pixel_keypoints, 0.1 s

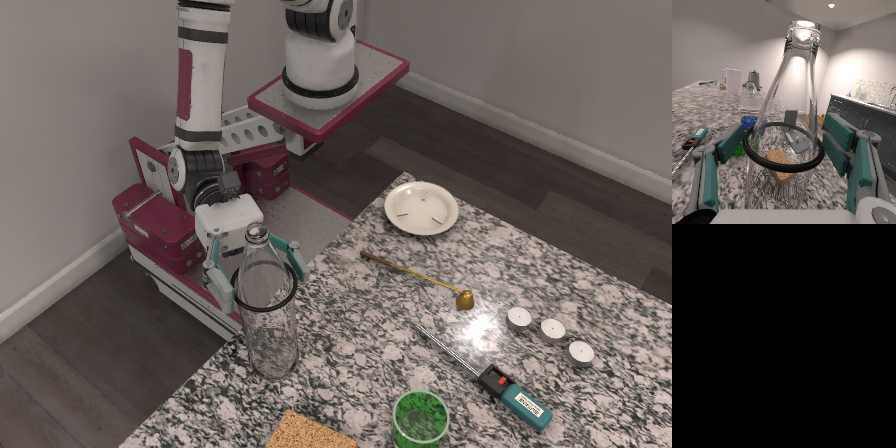R -90 77 796, 50 65 -57, -86 26 -45, 96. Camera 1752, 0 -68 -74

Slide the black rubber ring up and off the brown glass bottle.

R393496500463571496395604507
